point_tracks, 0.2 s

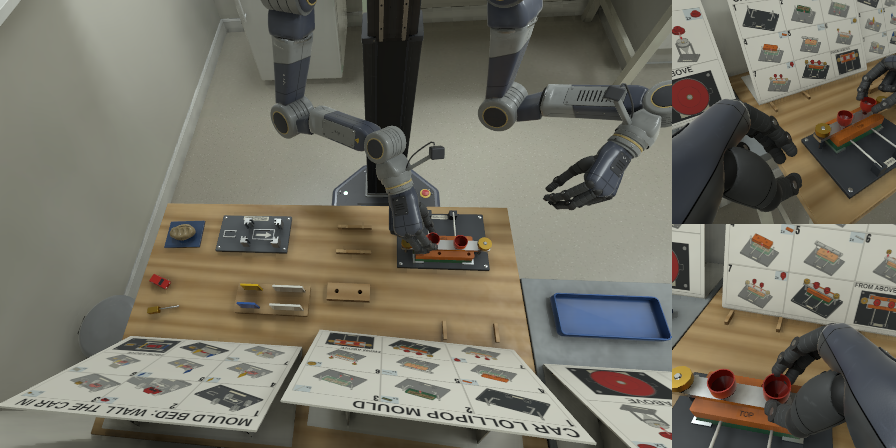R 215 32 800, 61 50 61, -22 85 -48, 23, tips 15 28 125, 24 67 125, 7 66 125, -10 42 56, -22 41 51. L 460 -66 747, -51 35 79, 29 -79 54, 16, tips 15 -31 124, 23 -62 125, 7 -62 125, -10 -40 66, -21 -39 60. Base. Camera 1647, -10 -46 -88
0: (403.8, 209.2, 0.727)
1: (430.5, 228.9, 0.811)
2: (428.8, 245.4, 0.790)
3: (0.015, 0.028, 0.125)
4: (0.024, 0.067, 0.125)
5: (0.007, 0.066, 0.125)
6: (-0.010, 0.042, 0.056)
7: (-0.022, 0.041, 0.051)
10: (615.9, 164.6, 0.653)
11: (551.4, 185.7, 0.757)
12: (552.1, 198.3, 0.738)
13: (0.015, -0.031, 0.124)
14: (0.023, -0.062, 0.125)
15: (0.007, -0.062, 0.125)
16: (-0.010, -0.040, 0.066)
17: (-0.021, -0.039, 0.060)
base: (0.000, 0.000, 0.000)

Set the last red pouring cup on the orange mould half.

0: (403.5, 211.1, 0.735)
1: (429.8, 233.2, 0.815)
2: (428.6, 244.0, 0.801)
3: (0.017, 0.041, 0.121)
4: (0.023, 0.061, 0.124)
5: (0.006, 0.061, 0.123)
6: (-0.010, 0.042, 0.057)
7: (-0.021, 0.041, 0.052)
10: (615.9, 164.5, 0.653)
11: (551.4, 185.6, 0.757)
12: (552.1, 198.2, 0.738)
17: (-0.022, -0.039, 0.060)
base: (0.000, 0.000, -0.001)
